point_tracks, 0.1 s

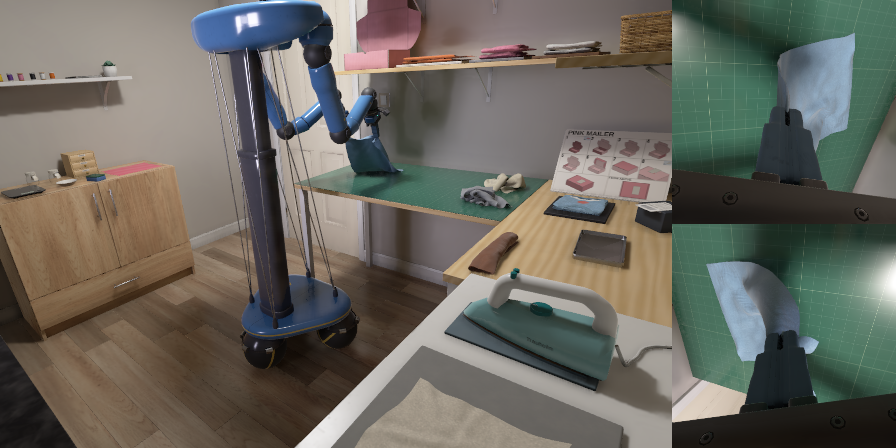R 216 -477 2126, 23 77 60, -40 64 -66, 3. L 54 -500 2212, 28 78 56, 63 -59 51, 2. Base. Camera 1380, -6 -93 -36
0: (371.4, 113.1, 2.054)
1: (376.1, 132.9, 2.134)
2: (374.7, 135.0, 2.119)
10: (338.9, 113.2, 2.145)
11: (345.9, 132.4, 2.218)
12: (343.5, 134.3, 2.207)
base: (0.000, 0.000, 0.000)

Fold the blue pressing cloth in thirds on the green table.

0: (368.5, 109.4, 2.041)
1: (375.2, 127.9, 2.126)
2: (373.4, 130.5, 2.112)
10: (336.6, 109.6, 2.138)
11: (345.0, 127.4, 2.218)
12: (342.9, 129.7, 2.208)
